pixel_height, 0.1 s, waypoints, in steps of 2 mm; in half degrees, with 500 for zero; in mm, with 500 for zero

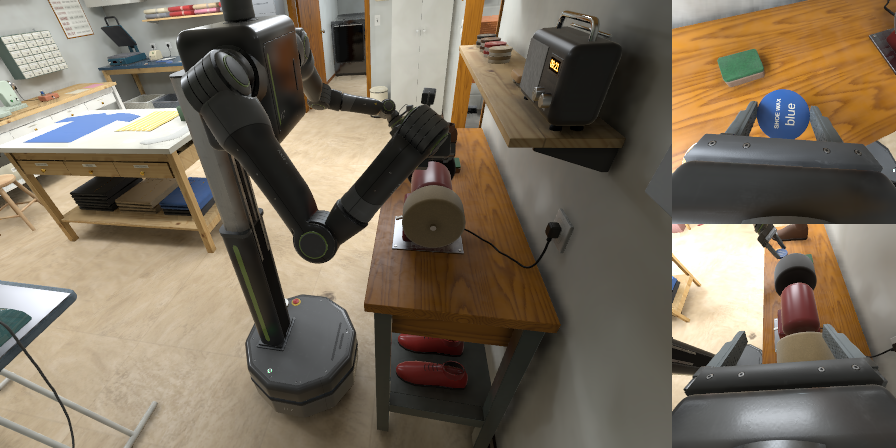R 167 341 702, 16 61 77, 98 0 -21, 110. L 292 591 1307, 55 71 -44, -61 -1 -79, 74. Camera 1553, -5 59 80, 100 9 0

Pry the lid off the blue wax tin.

R418156606500500500499 L415161452500493501490
